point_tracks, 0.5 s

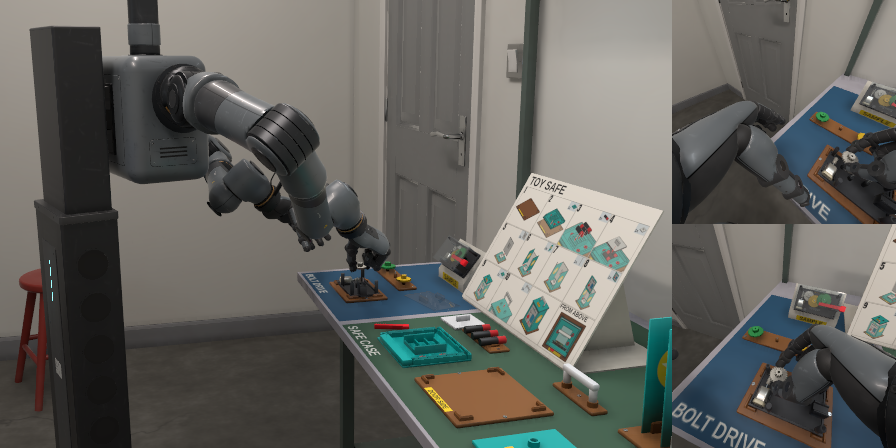R 58 93 1702, -22 75 63, 96 3 29, 9, tips 16 28 123, 25 62 125, 6 45 64, -13 42 57. L -49 41 1761, 54 84 -5, -30 14 -95, 96, tips 17 13 122, 29 -106 123, 6 -107 125, -18 -107 121. Base. Camera 508, 0 -98 -21
0: (374.8, 224.5, 1.626)
1: (355.0, 265.0, 1.697)
2: (367.7, 265.2, 1.706)
3: (0.016, 0.028, 0.123)
4: (0.025, 0.062, 0.125)
5: (0.006, 0.045, 0.064)
6: (-0.013, 0.042, 0.057)
10: (285.6, 197.0, 1.767)
11: (305.2, 245.3, 1.706)
12: (321.5, 237.2, 1.816)
13: (0.017, 0.013, 0.122)
14: (0.029, -0.106, 0.123)
15: (0.006, -0.107, 0.125)
16: (-0.018, -0.107, 0.121)
base: (0.000, 0.000, 0.000)

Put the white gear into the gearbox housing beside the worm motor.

0: (374.2, 230.5, 1.629)
1: (356.8, 271.0, 1.701)
2: (365.4, 271.2, 1.707)
3: (0.018, 0.037, 0.121)
4: (0.024, 0.052, 0.122)
10: (285.7, 197.1, 1.767)
11: (305.3, 245.4, 1.707)
12: (321.6, 237.3, 1.816)
